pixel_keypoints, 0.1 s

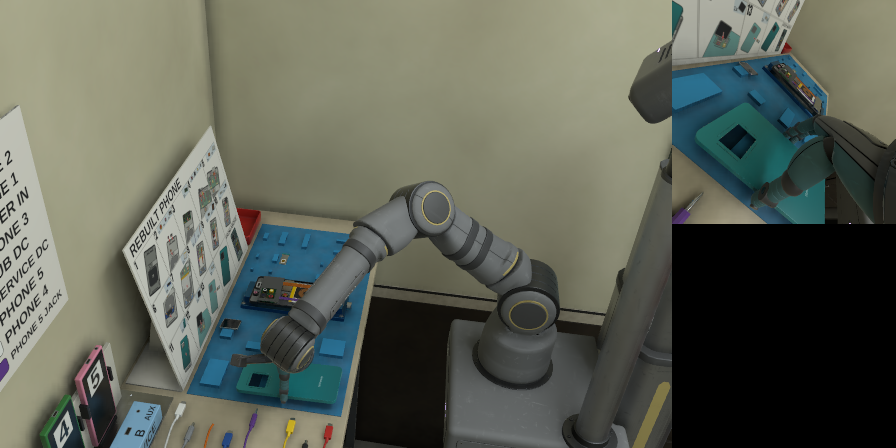R -80 265 1206, -8 81 58, 16 -56 81, 79, tips 13 -6 104, 18 85 105, 3 86 105. Base. Camera 928, 3 -82 -57

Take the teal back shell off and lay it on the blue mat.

R456654500448755507458700496t500510502i500492502m500497500 B500500500
